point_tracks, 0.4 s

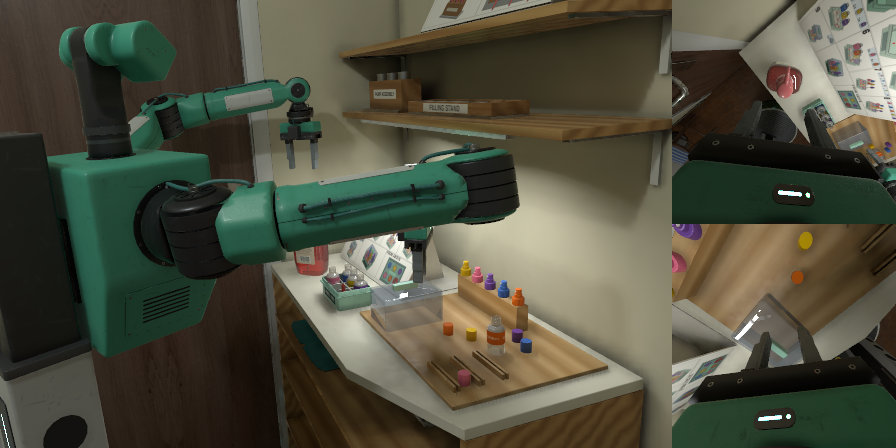R 185 109 1202, 5 97 25, -29 26 -92, 40. L -94 -171 1565, 7 97 25, 90 5 -44, 64. Base. Camera 1347, -6 -97 -25
0: (418.0, 219.8, 1.172)
1: (420.6, 267.9, 1.230)
2: (416.7, 277.1, 1.175)
10: (298.7, 121.4, 1.535)
11: (315.3, 163.6, 1.546)
12: (289.9, 163.7, 1.583)
base: (0.000, 0.000, 0.000)

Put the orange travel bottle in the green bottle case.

0: (464.2, 228.1, 1.084)
1: (464.9, 279.6, 1.141)
2: (462.8, 290.0, 1.086)
10: (298.8, 121.5, 1.535)
11: (315.3, 163.7, 1.546)
12: (289.9, 163.7, 1.583)
